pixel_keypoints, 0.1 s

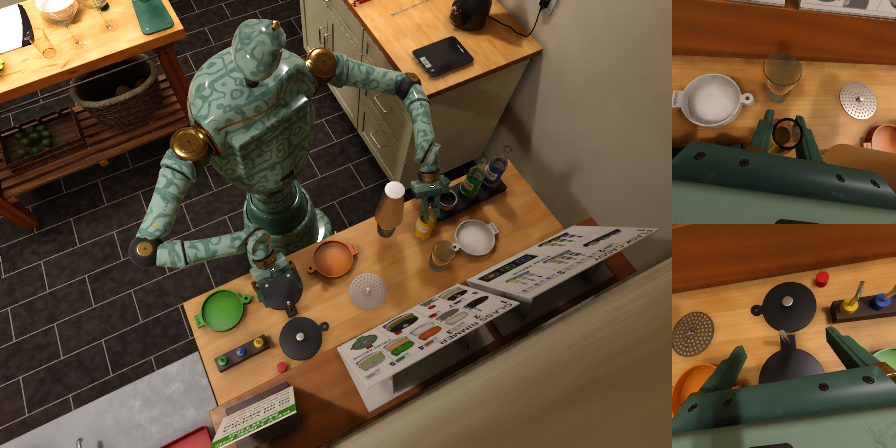R -166 217 1358, 33 83 46, -85 47 -24, 110. L 314 -31 1427, 16 90 40, -97 21 -9, 28. Base. Camera 1444, 0 -44 -90

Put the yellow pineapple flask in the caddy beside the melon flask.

R431557500 L592433500591486501597483499 B500500500
